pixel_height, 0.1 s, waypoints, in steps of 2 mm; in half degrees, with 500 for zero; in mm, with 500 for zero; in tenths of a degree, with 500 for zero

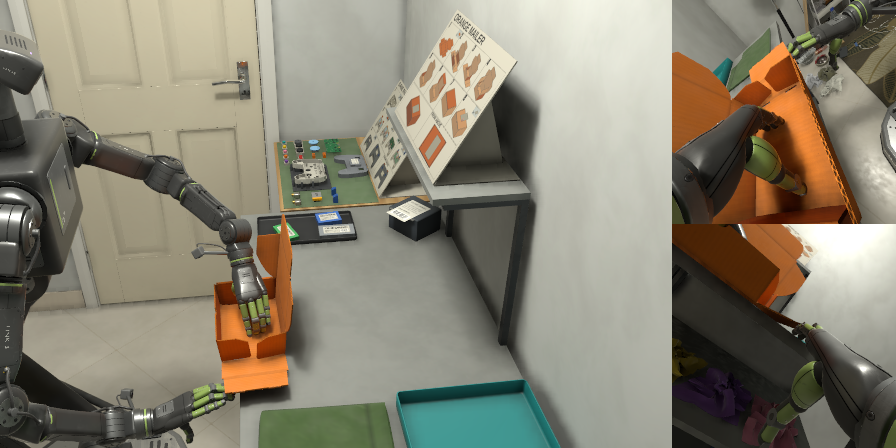R -290 1156 1072, 74 64 20, 61 -77 18, 96, tips 15 -35 107, 21 129 108, 4 129 109, -12 130 105, -31 125 84. L -238 1076 1322, 2 100 -2, -34 3 94, 96, tips 15 12 123, 21 -101 126, 5 -101 124, -13 -105 122, -28 -103 103. Base. Camera 1850, -1 52 86, 100 1 0

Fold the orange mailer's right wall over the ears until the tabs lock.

R211398372498500507499t500514509i500491505m500495503r500493506l502494506 L245322379502500503500t500497501i500498500m499498502r500500500l500501500 B500500500
